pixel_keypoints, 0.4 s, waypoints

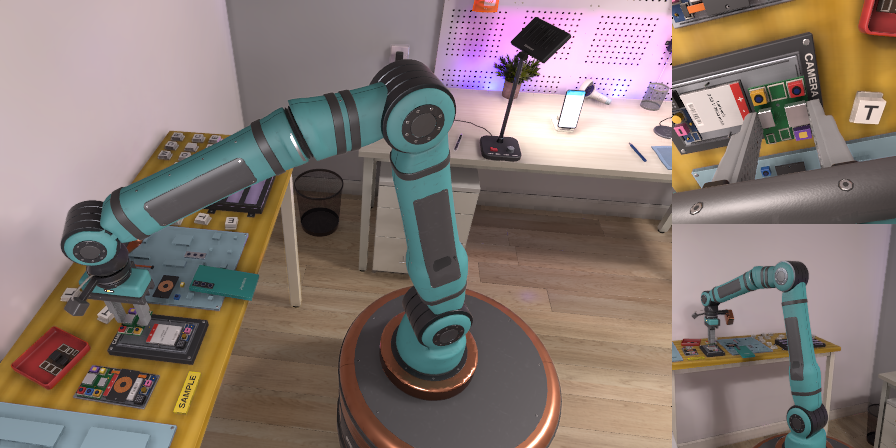R -393 179 928, 0 73 68, -99 -9 10, 40. Camera 809, 0 -74 -67

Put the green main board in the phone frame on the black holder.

R280585497312648497286644497
